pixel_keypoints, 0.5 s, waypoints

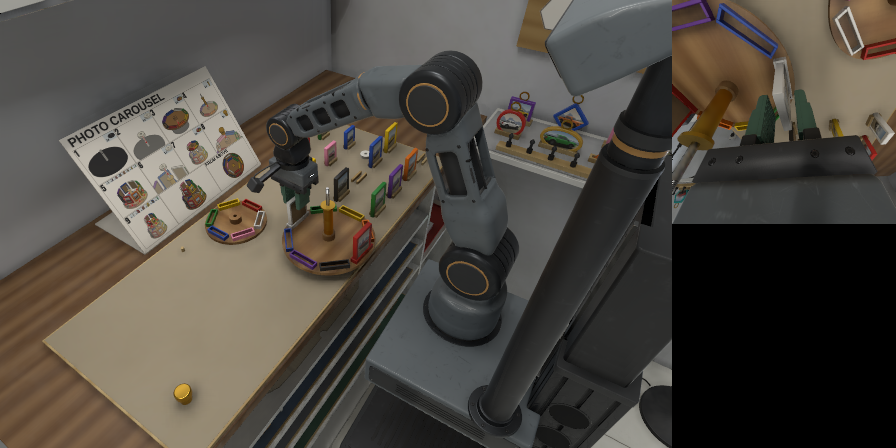R -91 -59 1017, 1 72 69, -80 -41 43, 27. Base. Camera 770, -1 -72 -69

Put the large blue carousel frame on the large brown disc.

R469357497480430497463420497 B500500500
